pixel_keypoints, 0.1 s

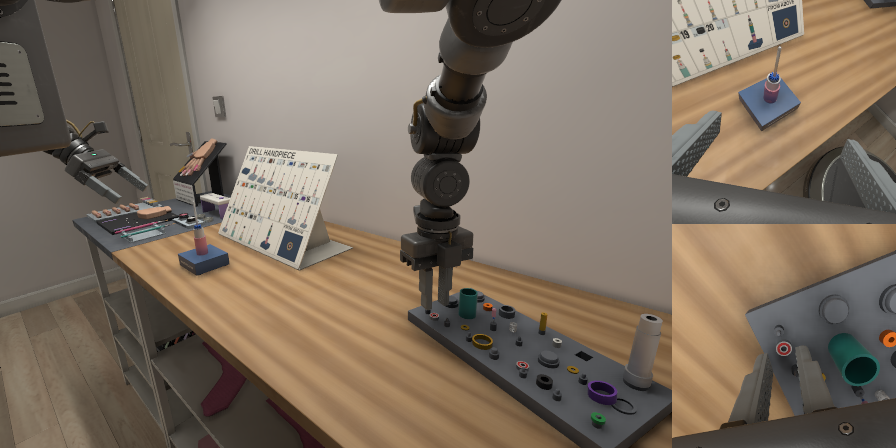R 171 130 649, 5 95 30, 94 -15 30, 23. L -497 -79 902, 77 61 18, -2 31 -95, 110. Camera 390, -5 -95 -31

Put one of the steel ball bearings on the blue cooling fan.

R600517502 L249402500
